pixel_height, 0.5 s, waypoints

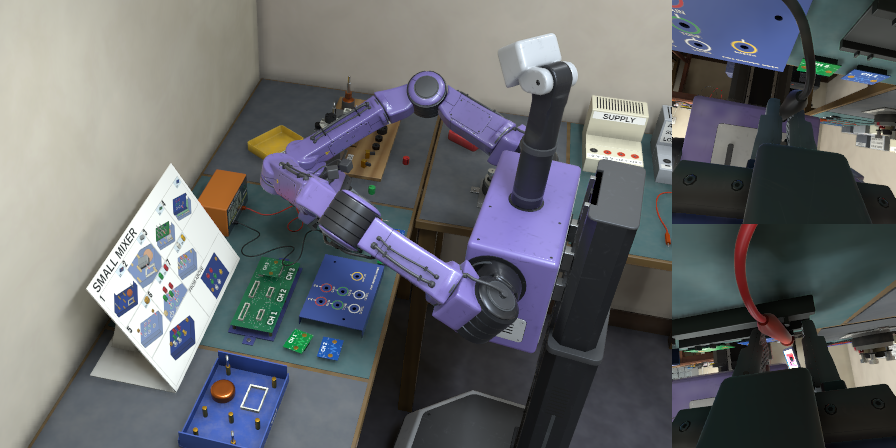R 99 1221 1506, 74 65 -18, 23 0 97, 35. L 60 1146 1344, 75 64 -18, 23 0 97, 10. Base. Camera 1246, 2 64 77, 100 -3 0

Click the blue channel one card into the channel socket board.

R366202066502500508500 L349233101500500500491 B500500500
